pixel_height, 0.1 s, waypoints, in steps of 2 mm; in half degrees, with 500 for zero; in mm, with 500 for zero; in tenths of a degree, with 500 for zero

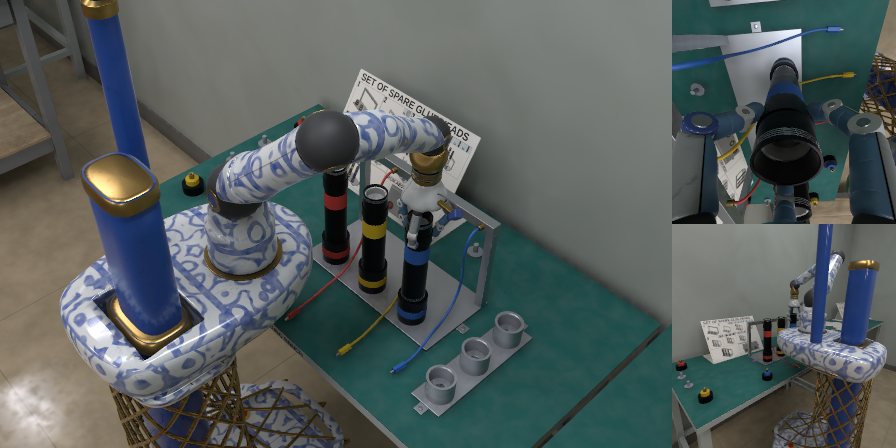R 170 1143 1210, -1 100 1, -99 -1 -13, 50, tips 0 -31 145, 28 18 146, -30 19 146. Base. Camera 2132, 0 68 73, 100 0 0

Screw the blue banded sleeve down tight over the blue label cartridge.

R419234491500500500485t500529487i461481477m540480477 B500500500
